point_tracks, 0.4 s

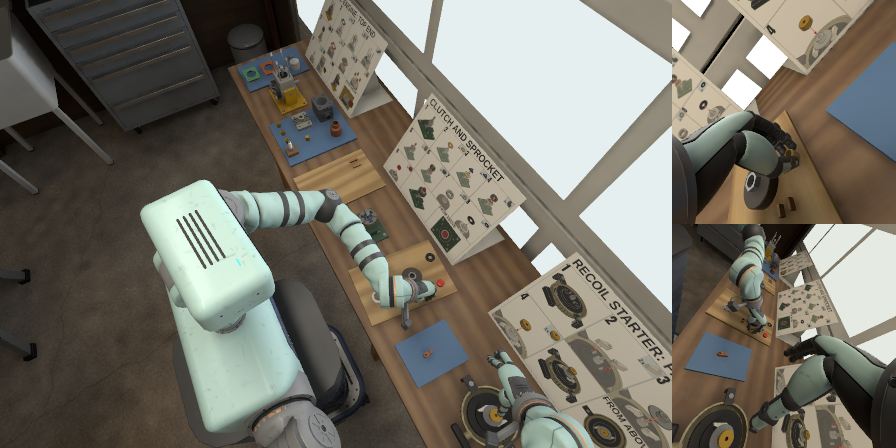R 318 317 737, 6 47 88, 3 -88 47, 81, tips 13 -10 103, 18 89 104, 3 90 105. L 244 209 1057, 11 45 89, -89 44 -11, 7, tips 13 -31 104, 21 -49 105, 5 -51 105. Base. Camera 1950, -6 -47 -88
0: (518.6, 376.7, 0.632)
1: (500.5, 412.0, 0.714)
2: (491.7, 356.7, 0.761)
3: (0.013, -0.010, 0.103)
4: (0.018, 0.089, 0.104)
5: (0.003, 0.090, 0.105)
10: (425.8, 284.1, 0.950)
11: (417.1, 299.2, 1.055)
12: (425.4, 294.8, 1.058)
13: (0.013, -0.031, 0.104)
14: (0.021, -0.049, 0.105)
15: (0.005, -0.051, 0.105)
base: (0.000, 0.000, 0.000)

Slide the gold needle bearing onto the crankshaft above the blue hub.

0: (518.6, 376.6, 0.632)
1: (500.5, 412.0, 0.714)
2: (491.7, 356.7, 0.761)
10: (427.0, 281.0, 0.930)
11: (419.2, 296.2, 1.035)
12: (425.5, 292.9, 1.037)
13: (0.014, -0.042, 0.101)
14: (0.019, -0.044, 0.103)
15: (0.005, -0.046, 0.103)
